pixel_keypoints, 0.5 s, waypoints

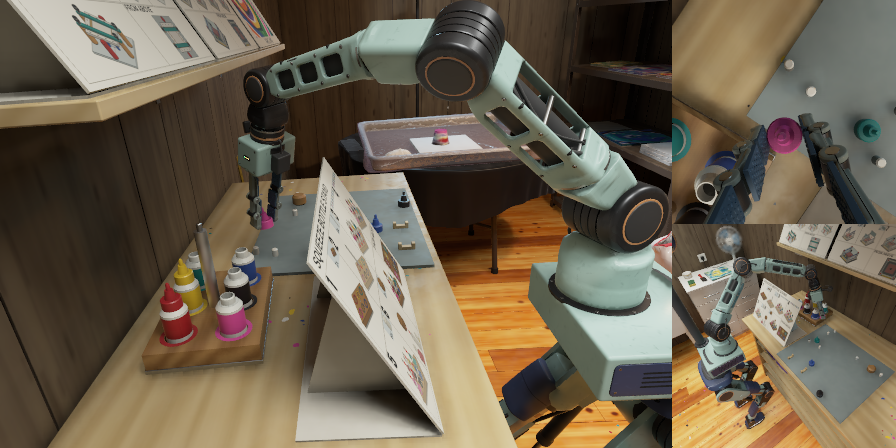R -151 -20 950, -12 79 60, 67 -38 64, 33. Base. Camera 1342, -7 -91 -40

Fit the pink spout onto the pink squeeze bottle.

R406454274390548289411532295 B500500500
